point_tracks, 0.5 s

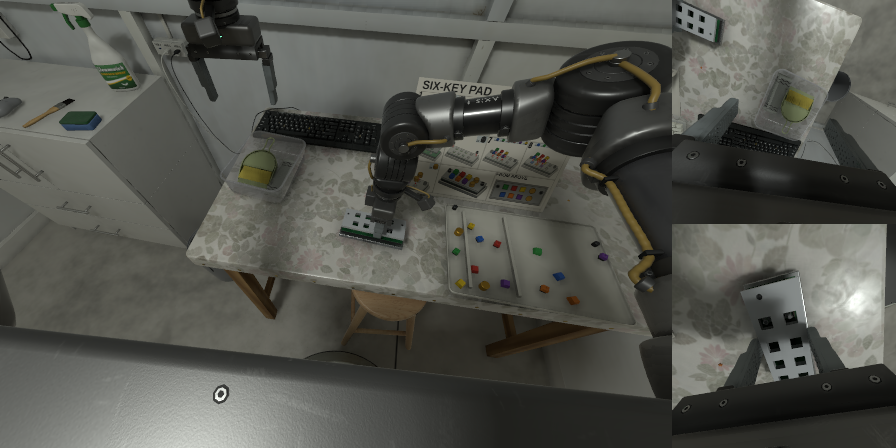R 113 -3 660, 0 56 83, -27 80 -54, 57. L -181 -250 500, 0 56 83, -100 -8 6, 110. Base. Camera 600, 0 -56 -83
0: (386.8, 190.9, 0.561)
1: (381.6, 210.2, 0.681)
2: (376.3, 234.4, 0.640)
10: (218.3, 18.6, 0.401)
11: (209.0, 92.1, 0.504)
12: (274.5, 95.7, 0.497)
base: (0.000, 0.000, 0.000)

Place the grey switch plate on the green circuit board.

0: (385.9, 194.8, 0.572)
1: (380.7, 214.6, 0.690)
2: (376.1, 235.5, 0.654)
